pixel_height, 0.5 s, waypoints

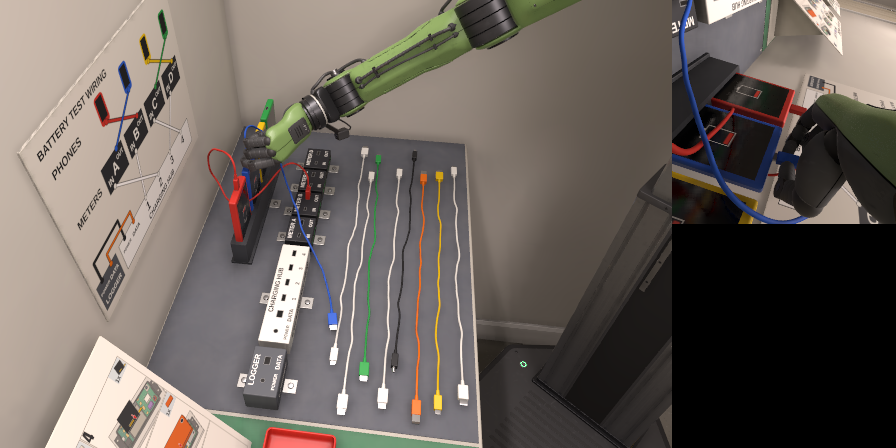R -174 658 801, -92 36 14, -17 -5 -98, 0, tips 15 37 105, 19 57 107, 6 45 63, -10 43 56. Base. Camera 824, 0 73 69, 100 0 0

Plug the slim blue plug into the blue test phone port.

R243154159501502501500t508518490i504482488m500499501r500500500 B500500500
